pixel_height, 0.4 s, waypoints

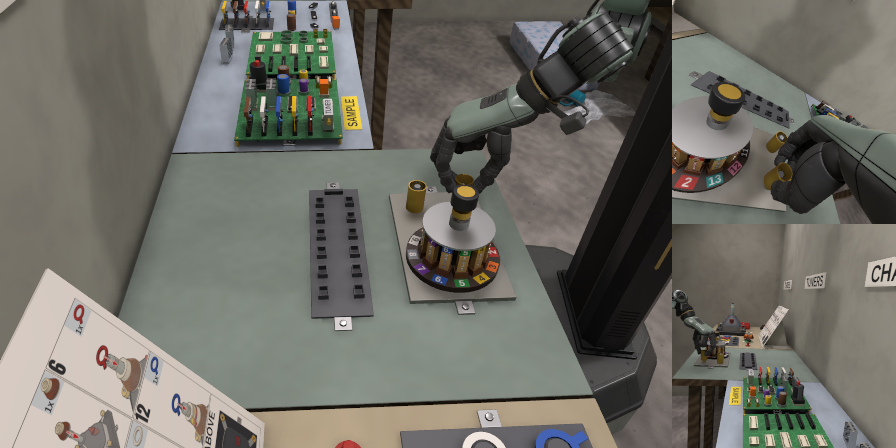R 212 510 682, -1 100 1, -96 -1 29, 20, tips 19 37 148, 31 76 150, 8 75 149, -13 51 67. Camera 572, 1 66 75, 100 -1 0

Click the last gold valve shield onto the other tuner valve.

R464183056500500501485t502517495i499490497m500491497r500500500
